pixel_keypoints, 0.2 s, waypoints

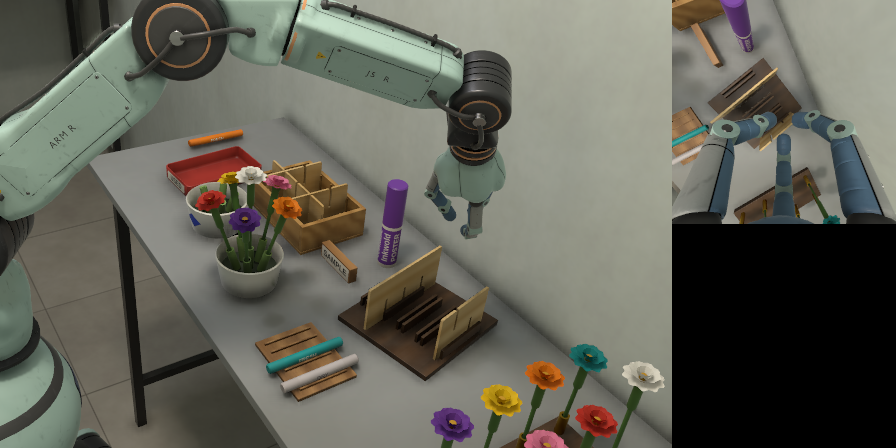R 185 -11 1089, 6 57 82, 93 27 -26, 22, tips 0 -18 147, 16 10 147, -17 10 147. Base. Camera 1600, 8 -82 -56

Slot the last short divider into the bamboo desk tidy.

R641437497628508497656527488t500500500i500500500m500500500 B500500500
